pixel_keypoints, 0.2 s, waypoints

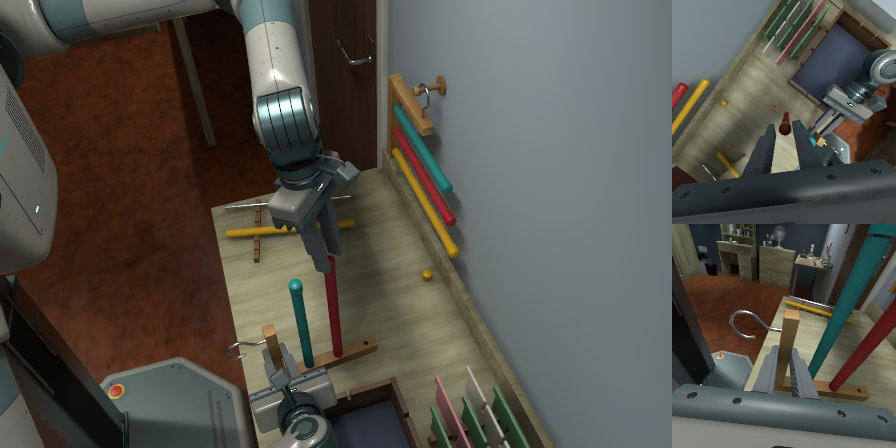R -110 237 1034, -30 -30 90, 93 -30 21, 19. L -12 51 902, 20 71 68, -46 68 -57, 30. Base. Camera 1029, -6 -67 -74

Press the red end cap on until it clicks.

R454749501434696502444690499 L485463483484559492499526493 B500500500
